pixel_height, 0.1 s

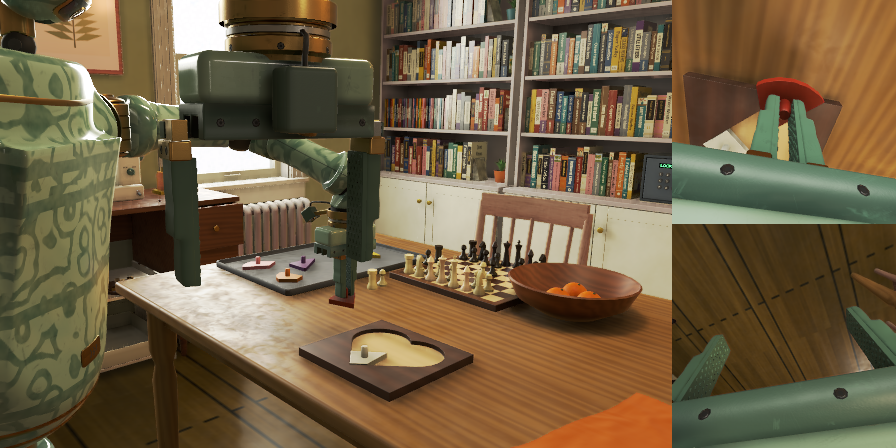R -35 92 362, 0 100 -1, 86 1 51, 110. L 18 331 1030, -1 100 -1, 76 1 65, 10. Base. Camera 420, 0 20 98, 100 -1 0

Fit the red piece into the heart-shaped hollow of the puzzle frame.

R279251329 L354291087500519499490 B500500500
